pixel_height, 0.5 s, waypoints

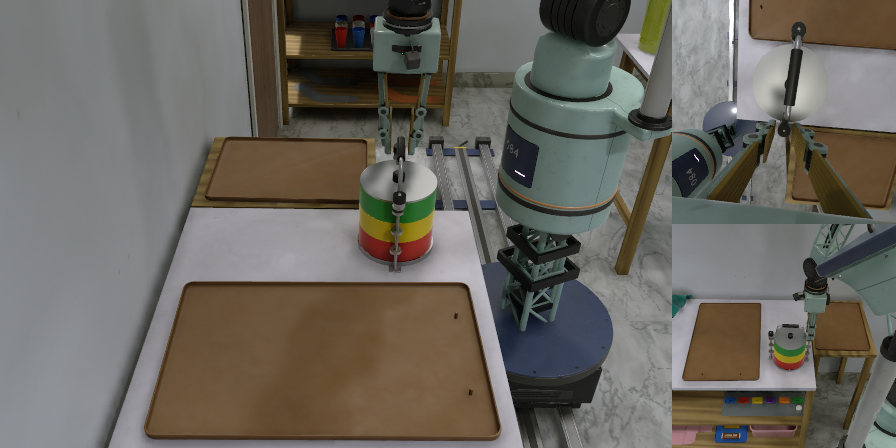R 128 674 1209, 0 100 0, -100 0 7, 34. Base. Camera 867, 0 59 81, 100 0 0

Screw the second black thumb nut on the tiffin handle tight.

R398140193499501500492 B500500500
